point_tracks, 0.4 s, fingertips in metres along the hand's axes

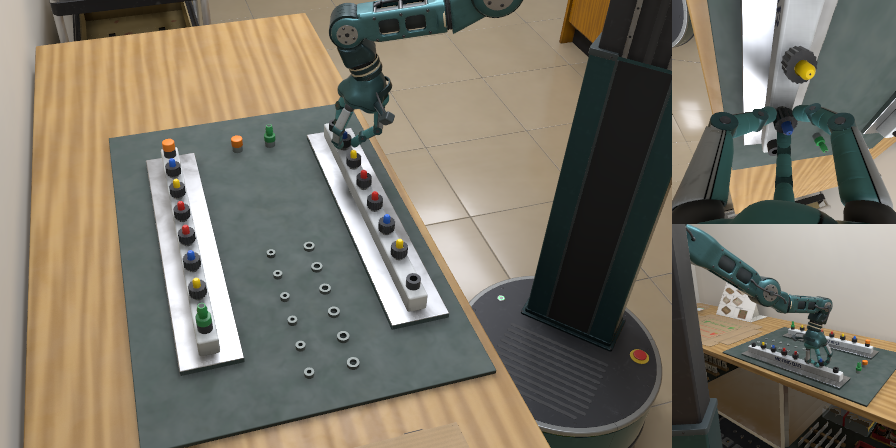R 19 -172 1510, -30 70 65, -95 -27 -15, 23, tips 0 -19 151, 18 10 153, -18 10 153. Base. Camera 1804, 0 -75 -66
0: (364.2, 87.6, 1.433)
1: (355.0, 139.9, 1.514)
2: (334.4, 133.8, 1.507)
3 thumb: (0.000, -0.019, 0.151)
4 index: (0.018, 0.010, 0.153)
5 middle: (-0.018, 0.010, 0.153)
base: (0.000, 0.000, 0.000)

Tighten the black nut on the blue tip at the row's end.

0: (355.8, 92.9, 1.416)
1: (347.6, 142.1, 1.503)
2: (340.6, 132.3, 1.516)
3 thumb: (0.000, -0.007, 0.147)
4 index: (0.001, 0.002, 0.144)
5 middle: (0.001, 0.000, 0.142)
